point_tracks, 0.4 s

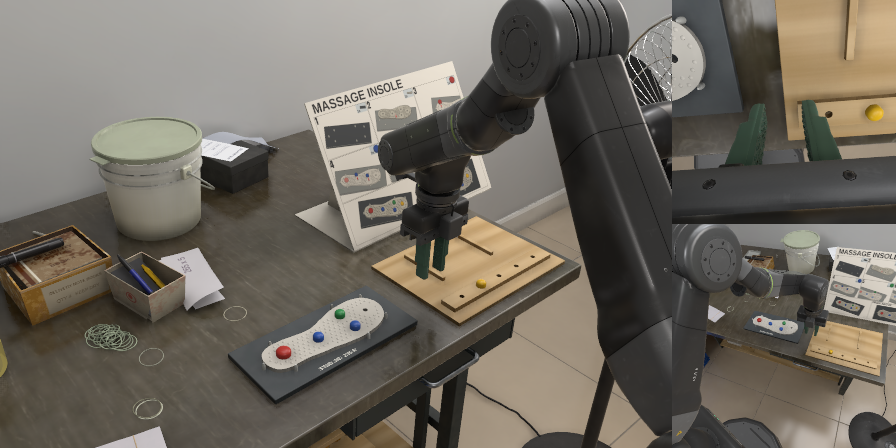R 159 72 1146, -1 86 50, 77 -31 55, 29. Base. Camera 1473, 0 -86 -51
0: (435.4, 203.1, 1.086)
1: (419.4, 270.9, 1.133)
2: (439.6, 260.7, 1.160)
base: (0.000, 0.000, 0.000)

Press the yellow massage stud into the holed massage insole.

0: (485.7, 200.5, 1.120)
1: (468.4, 266.5, 1.167)
2: (487.0, 256.6, 1.194)
